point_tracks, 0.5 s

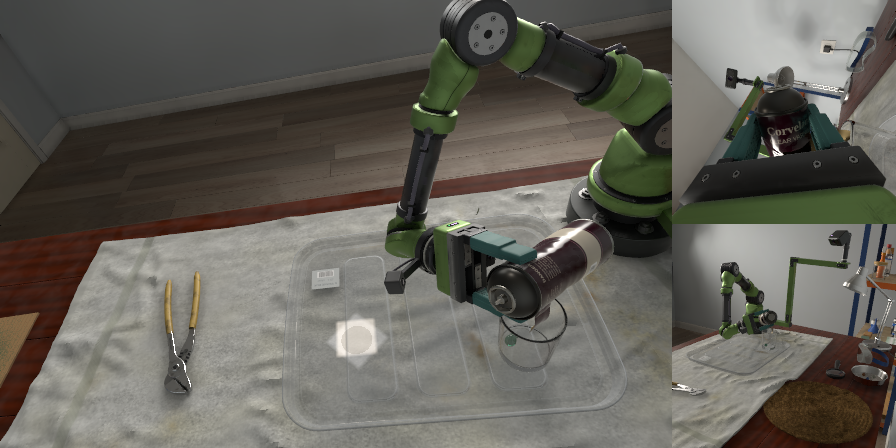R 213 70 503, 47 22 -85, 14 94 32, 64. Camera 615, -18 -70 -69
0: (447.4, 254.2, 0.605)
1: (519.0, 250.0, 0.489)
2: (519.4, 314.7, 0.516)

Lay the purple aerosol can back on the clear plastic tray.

0: (445.4, 246.0, 0.593)
1: (516.5, 248.9, 0.478)
2: (518.4, 305.0, 0.505)
